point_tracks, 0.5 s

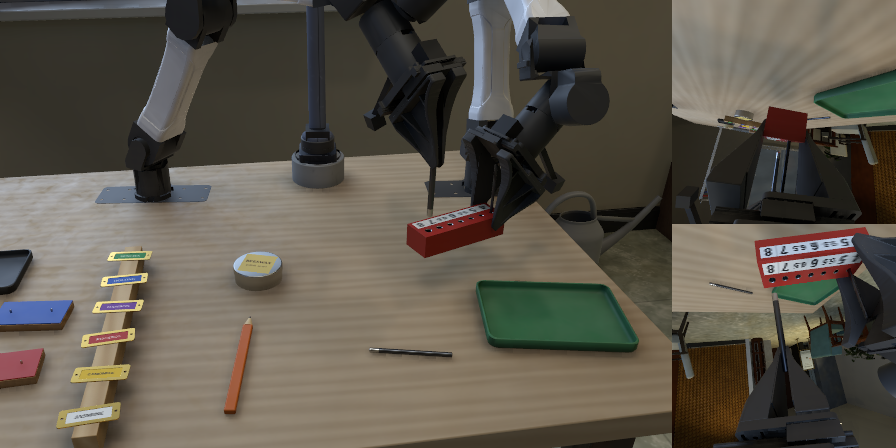R 124 -82 800, 45 86 -24, 81 -28 51, 7. L 217 -12 905, -65 76 1, 47 41 -78, 44. Camera 502, 0 -88 -48
0: (388.9, 81.0, 0.828)
1: (425.2, 160.4, 0.793)
2: (440.9, 155.6, 0.807)
10: (541.1, 150.6, 0.904)
11: (501.6, 224.0, 0.880)
12: (472.3, 206.2, 0.930)

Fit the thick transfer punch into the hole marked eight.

0: (386.4, 92.3, 0.837)
1: (425.5, 169.8, 0.802)
2: (436.9, 166.1, 0.813)
10: (541.1, 150.6, 0.904)
11: (499.1, 222.5, 0.884)
12: (474.5, 207.5, 0.926)
